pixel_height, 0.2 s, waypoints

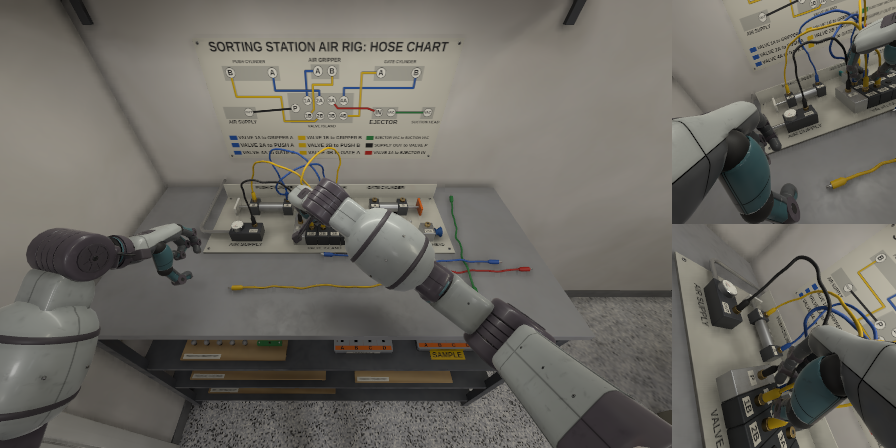R -76 563 603, 16 91 39, -65 -20 74, 21, tips 21 37 153, 34 78 154, 9 78 155. L -364 550 409, 26 96 7, 5 6 -100, 35, tips 23 -20 140, 23 -96 141, 9 -54 92. Base. Head 0 45. Camera 666, 0 71 71, 100 0 0

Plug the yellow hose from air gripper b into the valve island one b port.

R311215101500500500499t499499500i499501500m500499500 L192262116500500500501t499500500i499499500m500501500 B500500500
